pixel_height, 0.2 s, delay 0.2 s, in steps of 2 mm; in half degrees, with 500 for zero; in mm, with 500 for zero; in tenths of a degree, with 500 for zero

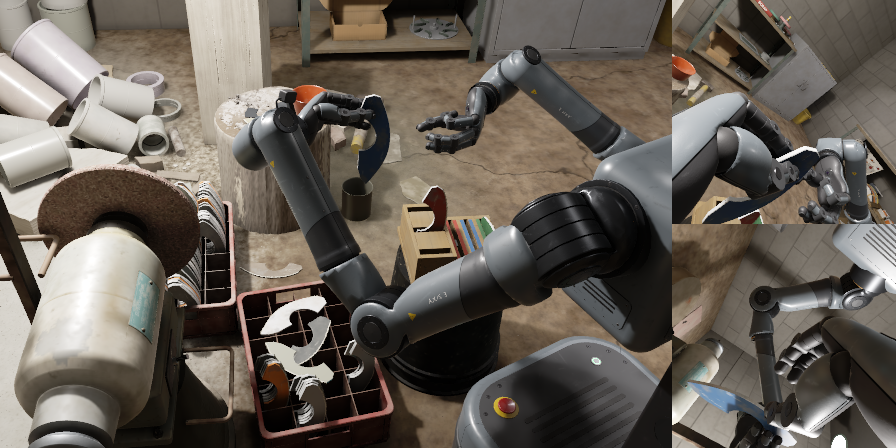R 190 650 1028, -97 7 -25, 25 0 -97, 31, tips 16 23 123, 26 71 124, 6 70 124, -13 40 66. L 68 591 1005, 99 10 11, 11 -6 -99, 0, tips 17 -37 123, 24 -52 125, 6 -53 124, -13 -48 121. Base. Camera 1302, 1 65 76, 100 -2 0

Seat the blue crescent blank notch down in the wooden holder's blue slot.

R418137325499501499501t500500500i500500500m500500500r500500500 L365111356t506467484i498520490m500512493r500500500 B500500500
